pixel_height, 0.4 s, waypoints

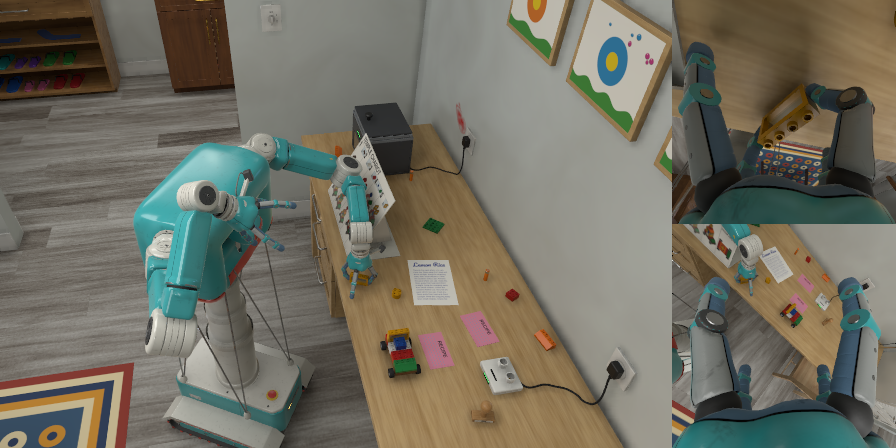R -146 879 985, 66 67 34, 32 16 -93, 126, tips 0 -73 123, 72 0 123, 0 72 123, -72 0 123. L 87 1385 1273, 0 100 -1, 96 0 -29, 56, tips 0 37 123, 84 0 118, 0 -32 122, -83 0 118. Base. Camera 1412, 1 67 75, 100 -1 0

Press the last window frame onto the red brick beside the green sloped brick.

R271223533r500500500 L363257126488468484485t500465482i491500504m500547467r506500503 B500500500
